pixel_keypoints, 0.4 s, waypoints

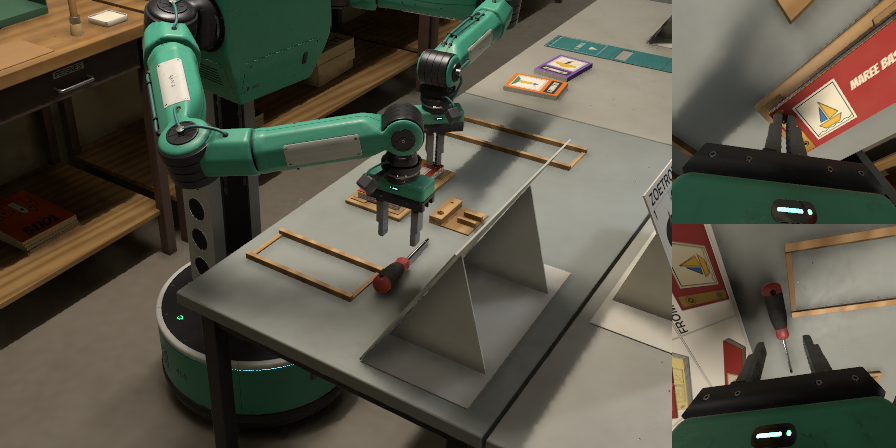R 113 17 1502, 1 84 55, -84 -29 45, 54. L 215 -143 1827, 2 85 53, -100 6 -7, 7. Base. Camera 897, 0 -85 -53

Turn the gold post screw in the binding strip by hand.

R563426500 L599326500591401501601402498 B500500500
